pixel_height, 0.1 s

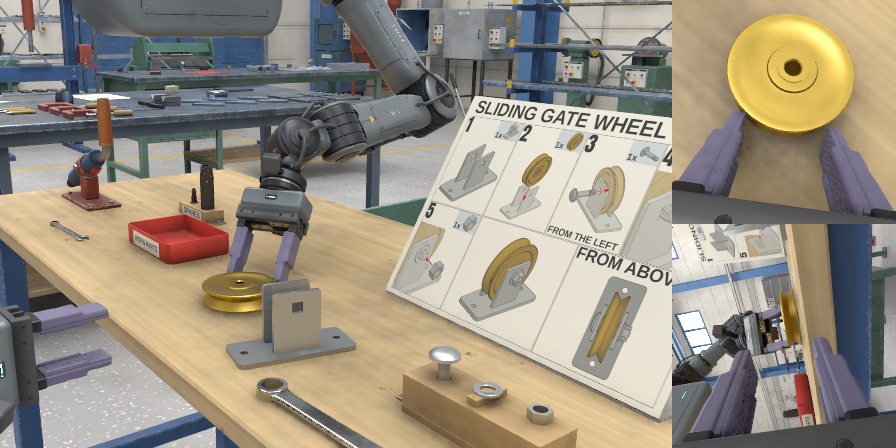R -265 335 773, 77 0 64, 0 100 0, 46. L -106 334 992, -21 78 -58, -94 0 34, 60. Base. Camera 355, 0 25 97, 100 -1 0

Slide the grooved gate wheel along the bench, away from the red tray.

R094335020 L241278021500500500499 B500500500
